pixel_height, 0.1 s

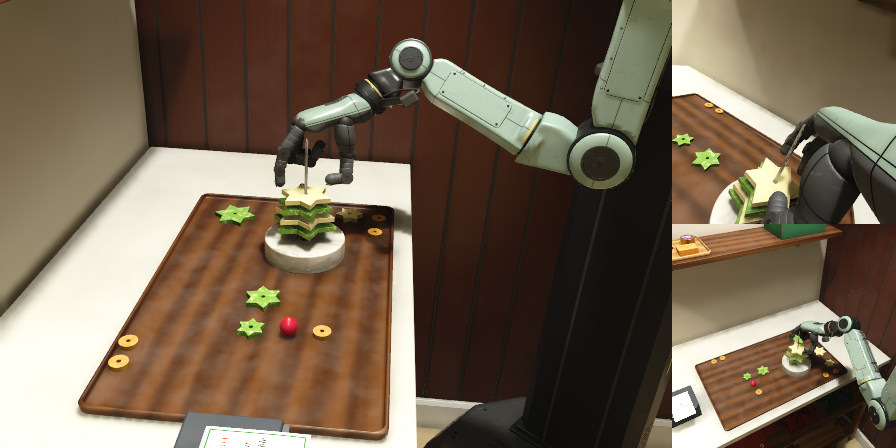R -27 483 1047, -21 94 -28, -97 -23 -8, 38, tips 22 22 129, 27 105 150, 8 52 90, -14 48 79. Base. Camera 624, 2 47 88, 100 -4 0

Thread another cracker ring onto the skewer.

R308178146500501499501t500500501i496499500m500500500 B500500500
